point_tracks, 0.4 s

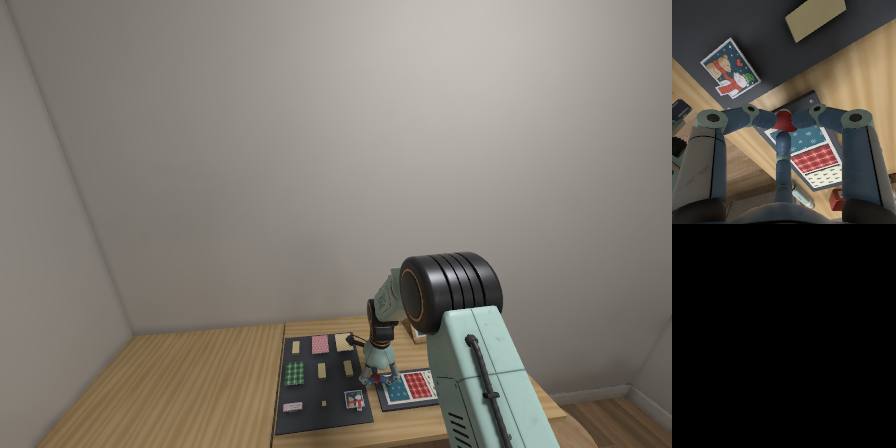R 123 475 722, -1 94 34, 80 -19 56, 20, tips 0 -18 132, 16 9 132, -15 8 132. Base. Camera 739, 0 -94 -34
0: (378.1, 348.1, 0.682)
1: (370.6, 381.7, 0.711)
2: (379.8, 374.4, 0.734)
3: (0.000, -0.018, 0.132)
4: (0.016, 0.009, 0.132)
5: (-0.015, 0.008, 0.132)
base: (0.000, 0.000, 0.000)

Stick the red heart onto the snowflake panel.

0: (396.0, 349.2, 0.705)
1: (389.9, 379.9, 0.740)
2: (395.1, 375.4, 0.753)
3: (0.000, -0.017, 0.132)
4: (0.013, 0.007, 0.130)
5: (-0.014, 0.008, 0.131)
